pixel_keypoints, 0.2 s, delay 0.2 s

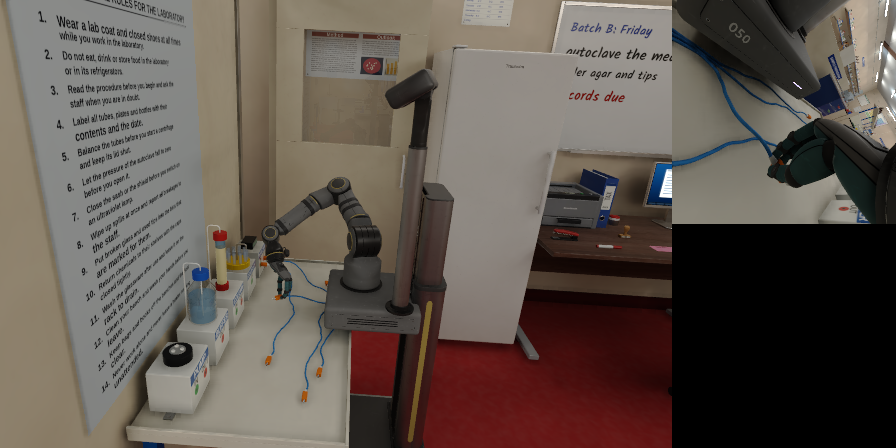R -192 250 1500, -17 97 16, 64 24 -73, 7, tips 13 30 105, 20 48 105, 6 50 106. Base. Camera 813, 5 -94 -34

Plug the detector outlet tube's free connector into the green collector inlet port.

R440539562434582566434584569t502522491i498490496m499488495 B500500500
